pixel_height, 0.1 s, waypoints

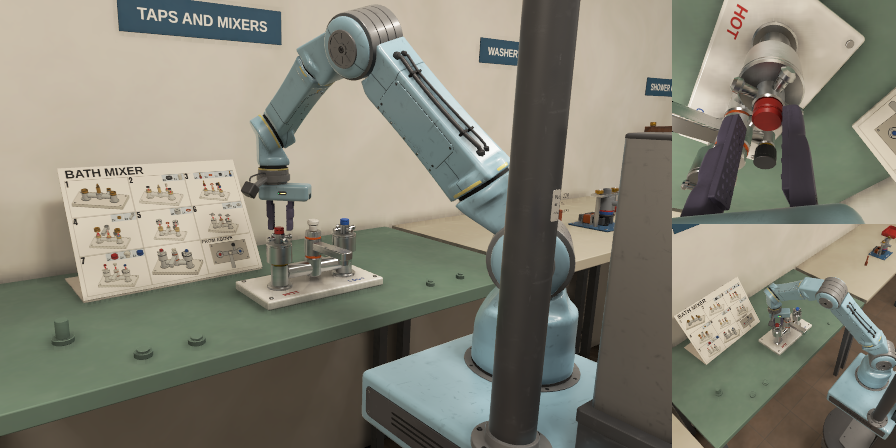R -129 238 1095, 0 100 0, -98 0 19, 28. Base. Camera 397, 0 21 98, 100 -1 0

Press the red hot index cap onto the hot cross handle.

R273222161500498500501 B500500500
